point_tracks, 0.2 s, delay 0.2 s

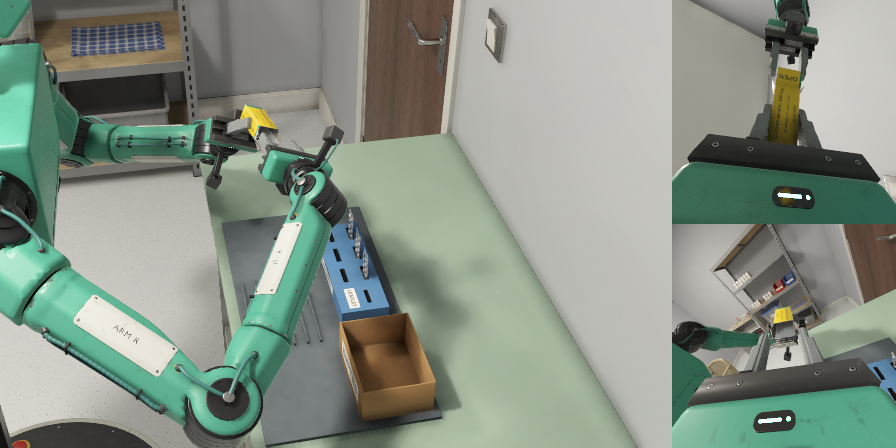R -101 -140 1620, -36 -50 79, 86 16 49, 44. L -143 -179 1703, 51 -7 -85, 85 15 50, 36. Base. Camera 1214, 2 -79 -61
0: (299.4, 174.2, 1.525)
1: (260.6, 139.1, 1.604)
2: (293.0, 146.5, 1.635)
10: (230.0, 135.4, 1.806)
11: (270.9, 128.5, 1.718)
12: (243.4, 122.3, 1.689)
base: (0.000, 0.000, 0.000)

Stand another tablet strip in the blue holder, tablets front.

0: (294.2, 168.3, 1.548)
1: (255.5, 133.2, 1.625)
2: (287.5, 139.7, 1.656)
10: (229.5, 135.1, 1.806)
11: (269.1, 127.9, 1.716)
12: (244.1, 122.3, 1.691)
